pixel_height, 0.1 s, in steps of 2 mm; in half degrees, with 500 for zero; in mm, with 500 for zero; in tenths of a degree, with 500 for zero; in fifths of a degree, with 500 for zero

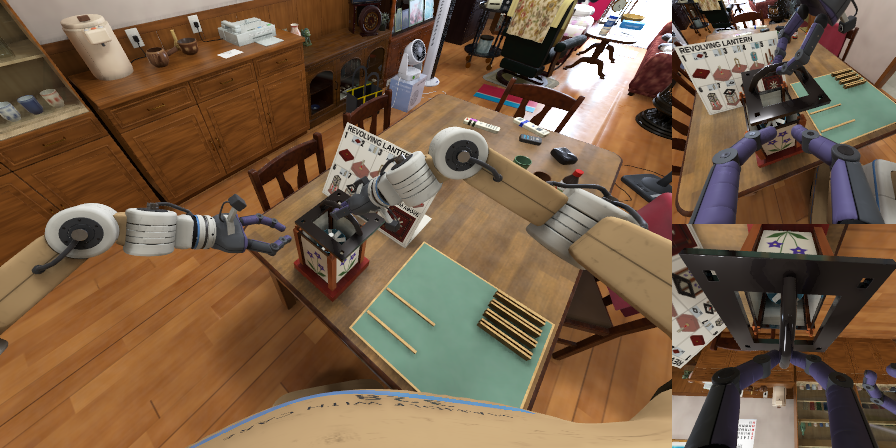R 14 458 416, -47 77 44, -68 0 -73, 7, tips 0 -11 145, 0 13 145. L -117 453 337, 72 56 40, 49 0 -87, 16, tips 0 17 146, 0 -16 147. Base. Head -9 51. Camera 1506, 0 78 63, 100 0 0

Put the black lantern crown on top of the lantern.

R332206517500500501493t500527484i500462475 L281232526500500500501t500501499i500500500 B500500500 E500500
